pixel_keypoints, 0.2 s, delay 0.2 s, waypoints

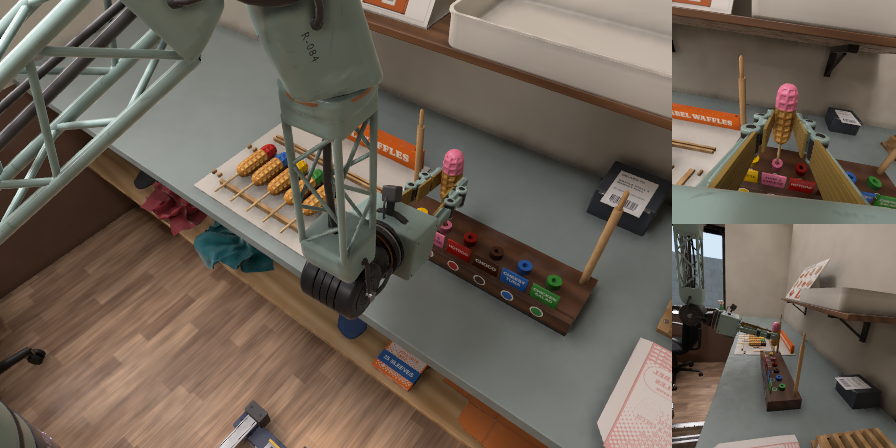R 202 -72 940, 58 -44 69, 81 39 -43, 37. Camera 1622, -7 -67 -74

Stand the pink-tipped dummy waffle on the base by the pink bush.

R578491513596441510620457513
